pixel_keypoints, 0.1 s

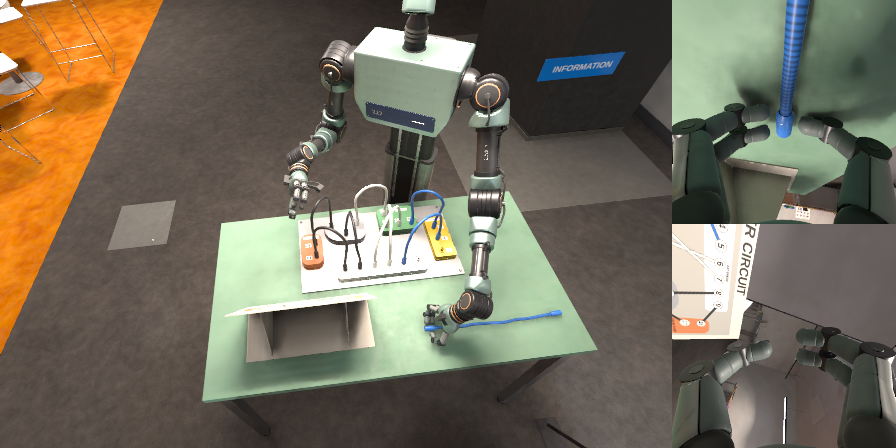R -118 -35 1070, 0 79 -61, 36 -57 -74, 23, tips 0 -20 129, 12 19 131, -12 20 131. L 311 350 1218, -37 51 78, 8 85 -52, 26, tips 0 22 129, 12 -21 130, -12 -21 130. Base. Camera 1188, -4 -62 -78

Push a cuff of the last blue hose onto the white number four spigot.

R462437500457487500461474500t500500500i500500500m500500500 L613638501593663503590646499t500494500i500505500m500505500 B500500500
